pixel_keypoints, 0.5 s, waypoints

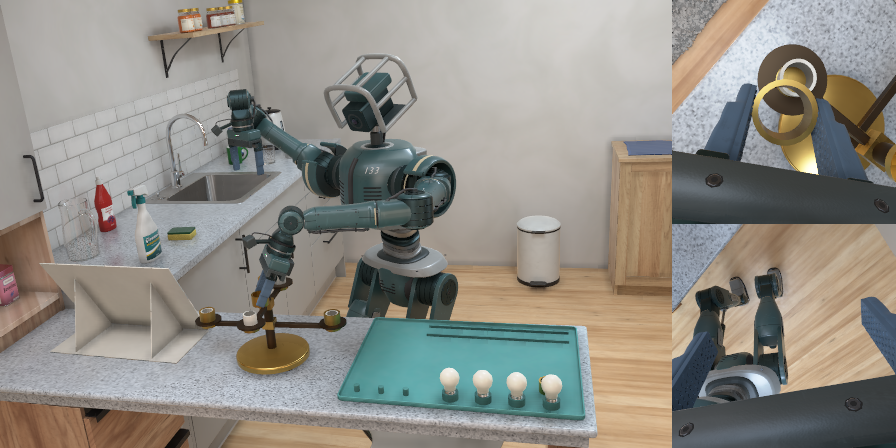R -268 -169 2106, 9 94 32, -69 -17 70, 110. L -185 179 1684, -38 90 19, -24 -30 92, 42. Base. Camera 920, -9 -94 -32

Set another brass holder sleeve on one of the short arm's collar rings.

R407358500425420500399412500 L430550503411608501413621506 B500500500
